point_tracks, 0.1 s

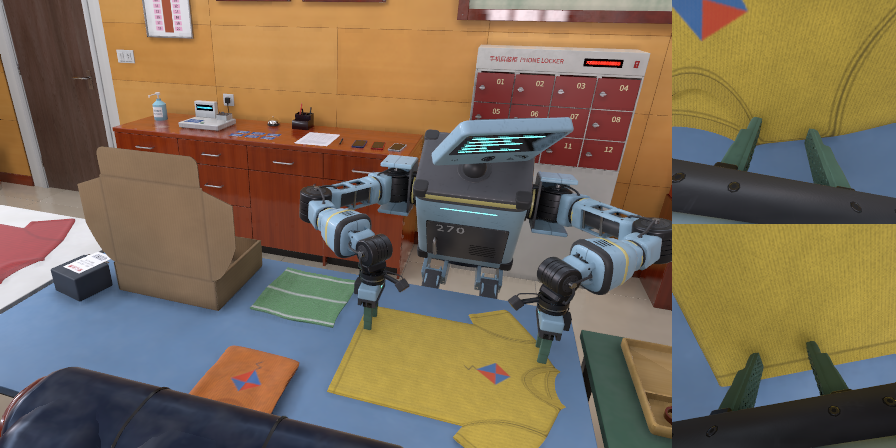R 93 254 1278, -1 91 41, -32 39 -86, 50. L 501 309 1160, -2 92 40, 31 -38 87, 50. Base. Camera 1536, 1 -91 -41
0: (371.6, 279.1, 1.228)
1: (372.9, 310.4, 1.308)
2: (366.3, 325.1, 1.248)
10: (550.2, 308.1, 1.112)
11: (539.6, 341.1, 1.191)
12: (541.6, 358.6, 1.130)
base: (0.000, 0.000, 0.000)

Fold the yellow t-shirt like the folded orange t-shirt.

0: (371.5, 280.1, 1.230)
1: (372.9, 311.3, 1.310)
2: (366.2, 326.0, 1.249)
10: (550.1, 308.8, 1.113)
11: (539.4, 341.7, 1.192)
12: (541.4, 359.3, 1.130)
